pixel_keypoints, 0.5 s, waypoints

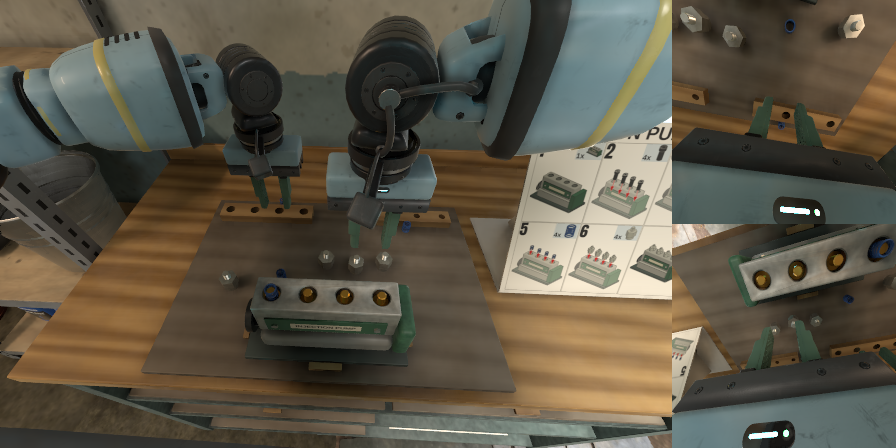R 47 19 379, 1 67 74, -100 -3 3, 31. L -110 -43 506, 1 68 74, -100 -3 4, 31. Base. Head 3 48. Camera 472, 0 -67 -74

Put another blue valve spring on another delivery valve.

R456445670482534633450532632 L434374717433446683456447683
